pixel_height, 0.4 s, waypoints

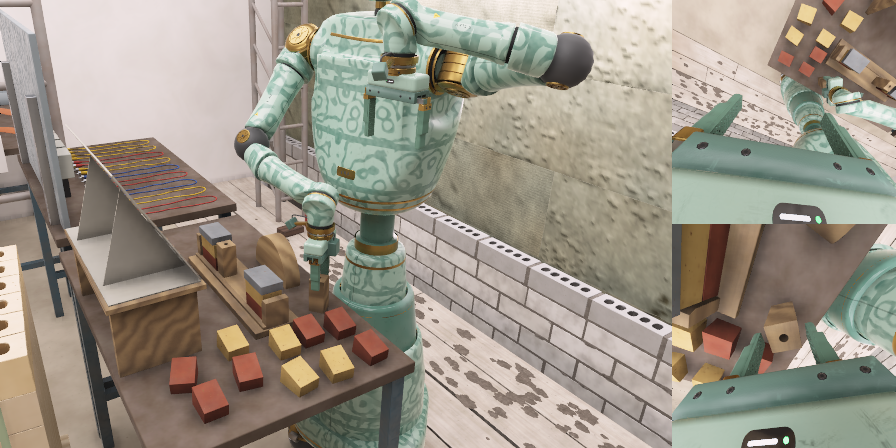R -24 714 1252, 0 100 0, 31 0 95, 58. L 118 296 1080, -1 100 0, -75 0 67, 110. Base. Camera 800, 1 41 91, 100 -2 0

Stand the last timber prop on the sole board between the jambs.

R319287061500501501476 L393135504500500500500 B500500501
